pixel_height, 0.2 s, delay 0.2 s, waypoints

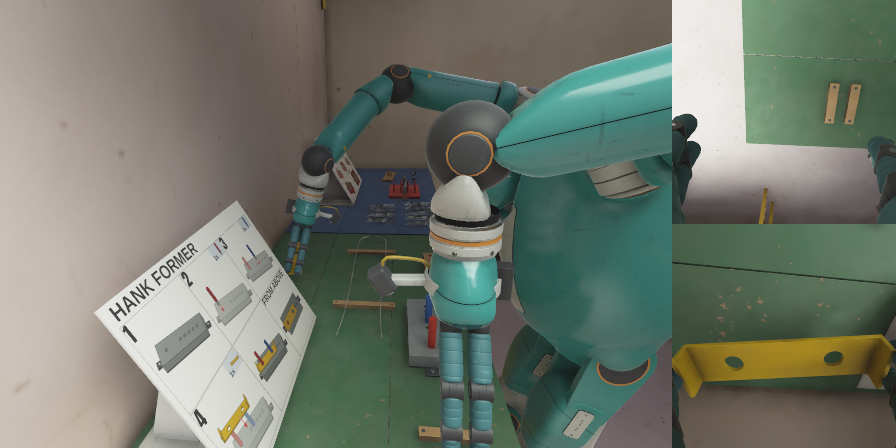R -109 404 928, -27 96 0, 1 0 -100, 126, tips 0 -83 141, 12 82 142, -12 81 142. L 108 291 336, 1 100 0, 14 0 99, 126, tips 0 75 145, 12 -74 147, -12 -74 147. Base. Camera 494, -1 33 94, 100 3 0

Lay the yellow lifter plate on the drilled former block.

R327243132500499499500t500514506i500489505m500490504 L453385203501500501500 B500500500
